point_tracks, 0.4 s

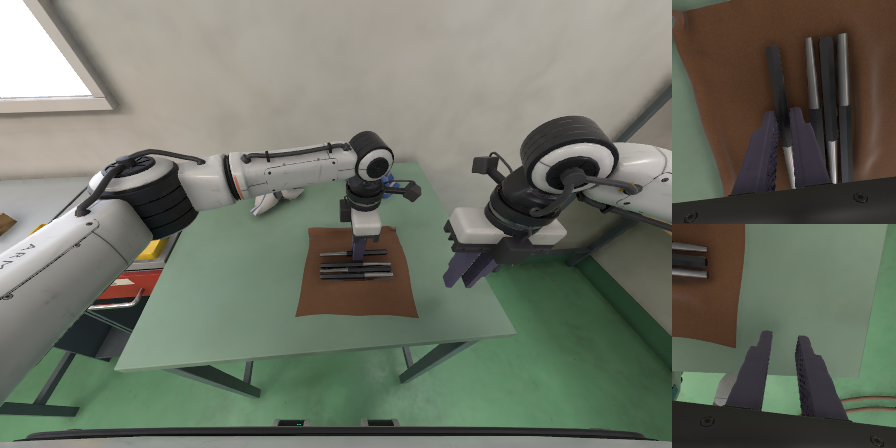R 230 103 420, 0 67 74, 100 1 -1, 25. L 52 67 545, 0 67 74, 5 74 -67, 14. Base. Head 0 48. Camera 1316, 0 -67 -74
0: (491.1, 238.8, 0.330)
1: (445.9, 278.0, 0.420)
2: (470.0, 278.4, 0.419)
10: (360.6, 216.3, 0.456)
11: (357.2, 256.2, 0.534)
12: (355.7, 244.8, 0.557)
base: (0.000, 0.000, 0.000)
head: (-0.001, 0.839)

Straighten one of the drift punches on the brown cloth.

10: (362.2, 213.5, 0.438)
11: (358.0, 252.8, 0.520)
12: (357.1, 245.8, 0.534)
